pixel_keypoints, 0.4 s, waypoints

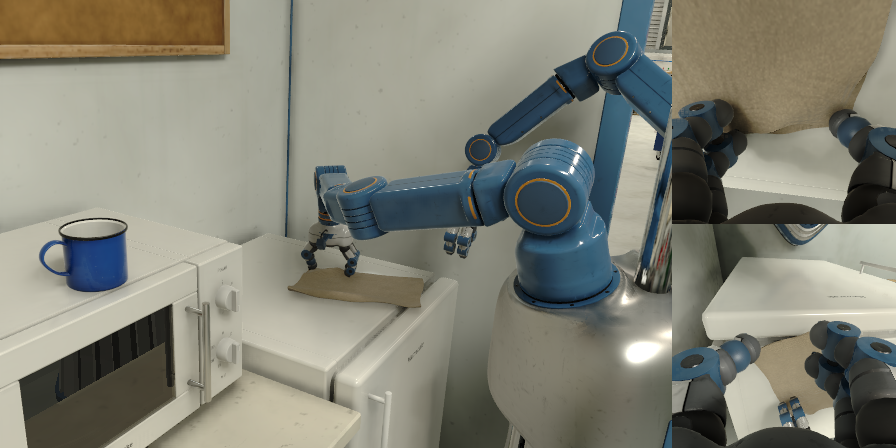R 283 48 1371, -18 97 18, -47 8 -88, 36, tips 0 -30 116, 15 28 117, -15 29 118. L -13 98 1488, 0 91 41, -97 -9 21, 69, tips 0 47 116, 15 -47 117, -15 -43 117. Camera 1426, 5 -95 -31

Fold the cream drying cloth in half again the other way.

R635453501627528503620532498t500500500i500500500m500499501 L494492500479557499509562501t500494500i500509500m500505500
